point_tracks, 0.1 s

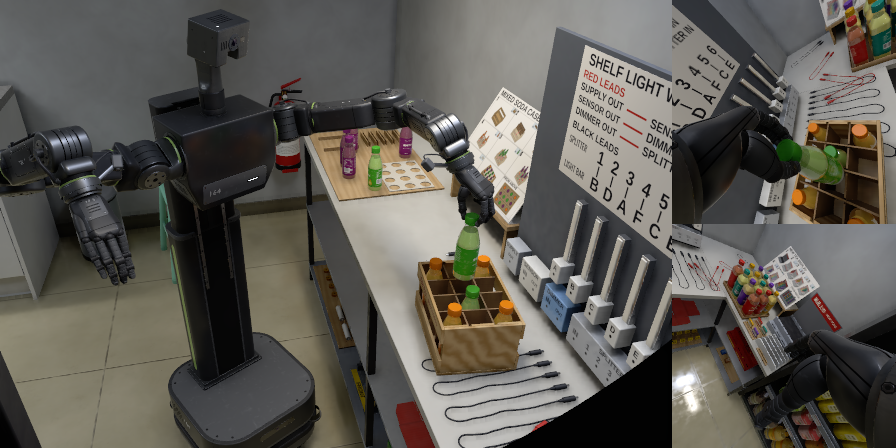R -369 62 965, 1 85 53, 64 40 -66, 81, tips 13 -10 103, 18 89 104, 3 90 105, -11 90 102, -24 88 86. L 306 -13 1286, 1 85 53, -77 -33 55, 23, tips 13 -20 104, 20 -56 105, 5 -56 105, -8 -36 47, -18 -35 42. Base. Camera 1806, -1 -85 -52
0: (99.6, 197.7, 0.902)
1: (104.7, 247.1, 0.998)
2: (127.6, 273.7, 0.932)
3: (0.013, -0.010, 0.103)
4: (0.018, 0.089, 0.104)
5: (0.003, 0.090, 0.105)
6: (-0.011, 0.090, 0.102)
7: (-0.024, 0.088, 0.086)
10: (478.3, 169.2, 1.223)
11: (463.0, 214.2, 1.298)
12: (480.4, 220.5, 1.274)
13: (0.013, -0.020, 0.104)
14: (0.020, -0.056, 0.105)
15: (0.005, -0.056, 0.105)
16: (-0.008, -0.036, 0.047)
17: (-0.018, -0.035, 0.042)
base: (0.000, 0.000, 0.000)

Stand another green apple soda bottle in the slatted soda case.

0: (100.0, 196.9, 0.902)
1: (104.9, 246.5, 0.999)
2: (127.9, 273.0, 0.932)
10: (479.6, 170.8, 1.245)
11: (467.8, 216.1, 1.316)
12: (479.0, 220.1, 1.300)
13: (0.014, -0.034, 0.101)
14: (0.019, -0.050, 0.103)
15: (0.005, -0.051, 0.104)
16: (-0.009, -0.036, 0.047)
